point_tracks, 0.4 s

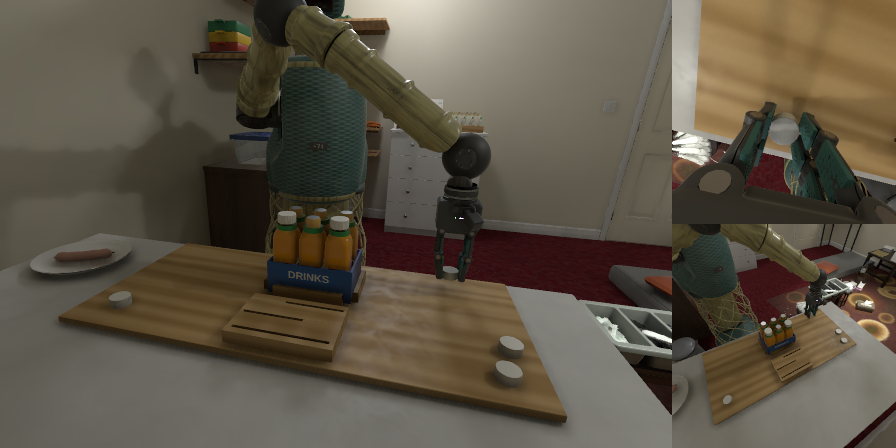R 240 91 724, -2 95 32, -97 -10 22, 31. Camera 373, 3 -95 -32
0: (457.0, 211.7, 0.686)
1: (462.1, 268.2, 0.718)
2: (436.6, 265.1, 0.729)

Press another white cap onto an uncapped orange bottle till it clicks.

0: (427.5, 173.9, 0.666)
1: (426.0, 232.8, 0.702)
2: (415.9, 231.8, 0.706)
